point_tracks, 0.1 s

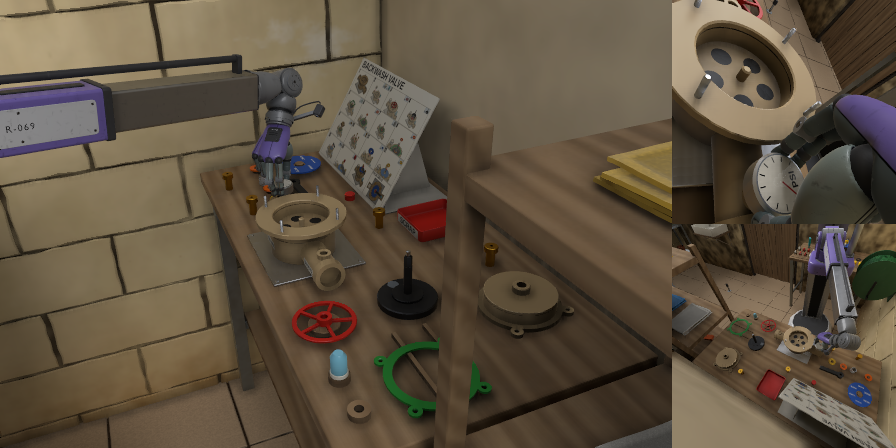R -124 -88 1387, 5 87 49, -27 48 -83, 42, tips 15 17 122, 24 75 123, 7 74 123, -8 28 64, -17 31 56. Base. Camera 694, -4 -87 -49
0: (275.6, 135.0, 1.328)
1: (285.1, 178.7, 1.413)
2: (275.8, 190.4, 1.361)
3: (0.015, 0.017, 0.122)
4: (0.024, 0.075, 0.123)
5: (0.007, 0.074, 0.123)
6: (-0.008, 0.028, 0.064)
7: (-0.017, 0.031, 0.056)
base: (0.000, 0.000, 0.000)

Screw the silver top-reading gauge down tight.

0: (276.0, 134.9, 1.329)
1: (284.2, 180.0, 1.408)
2: (277.0, 189.0, 1.367)
3: (0.015, 0.022, 0.121)
4: (0.024, 0.072, 0.122)
5: (0.007, 0.071, 0.122)
6: (-0.008, 0.028, 0.063)
7: (-0.016, 0.031, 0.057)
